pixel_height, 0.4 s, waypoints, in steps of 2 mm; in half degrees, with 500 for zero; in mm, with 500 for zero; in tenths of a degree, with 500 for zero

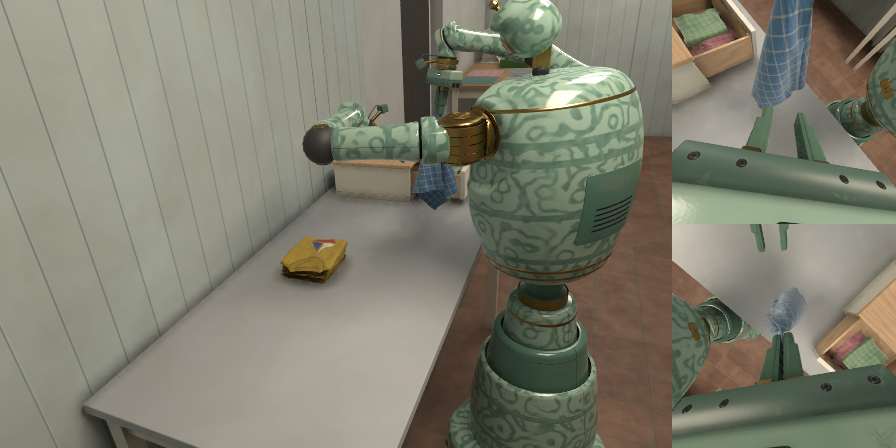R 283 385 1540, -17 98 -10, -49 0 87, 2. L 147 498 1473, 68 69 25, 33 1 -94, 29. Base. Camera 1558, -4 43 90, 100 9 0

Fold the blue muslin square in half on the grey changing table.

R439106591504500492503 L395163520505488488500 B500500500
